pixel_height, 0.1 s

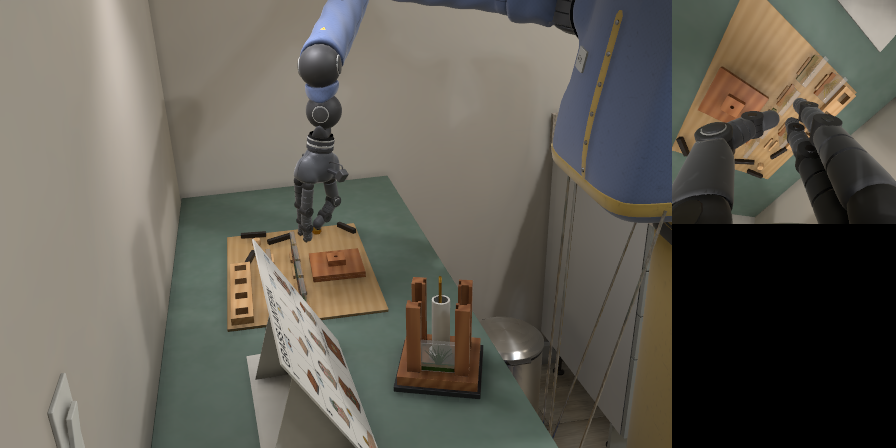R -95 669 1479, -17 99 -2, -74 -14 -66, 13, tips 0 -18 172, 15 22 191, -15 13 190. Base. Camera 850, -2 41 91, 100 6 0

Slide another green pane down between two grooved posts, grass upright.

R305222172494530501501t500499501i500500500m500505501 B500500500
